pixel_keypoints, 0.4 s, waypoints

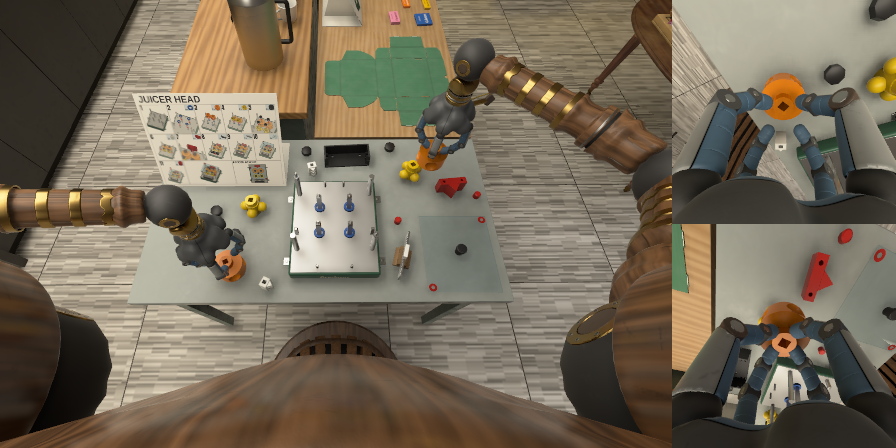R 299 -232 901, 1 42 91, -44 81 -38, 29, tips 0 -24 178, 25 0 178, 0 24 178, -23 0 178. L -317 89 825, 0 44 90, -39 -83 40, 52, tips 0 36 179, 35 0 178, 0 -35 178, -35 0 179. Base. Head 0 64. Camera 886, 0 -44 -90

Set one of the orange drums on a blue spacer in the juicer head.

R572345407564387416560400420t500523486i465499478m501467479r532501479 L367522500t500500499i500500500m500500500r500500500 B500500500
